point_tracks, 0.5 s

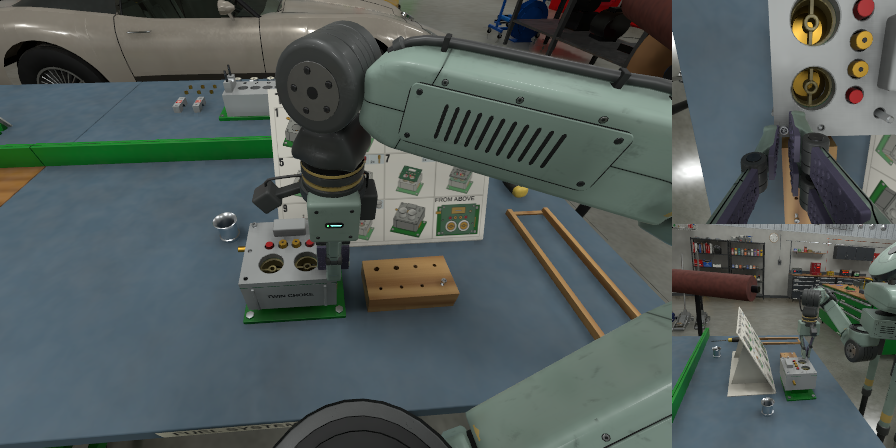R -4 58 405, 0 71 70, -4 -70 71, 8. Base. Head 13 45. Camera 1317, 0 -71 -70
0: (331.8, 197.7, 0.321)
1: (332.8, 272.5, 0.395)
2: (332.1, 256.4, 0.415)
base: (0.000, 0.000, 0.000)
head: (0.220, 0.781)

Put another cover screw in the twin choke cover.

0: (333.0, 197.1, 0.322)
1: (333.7, 273.8, 0.394)
2: (332.8, 254.2, 0.418)
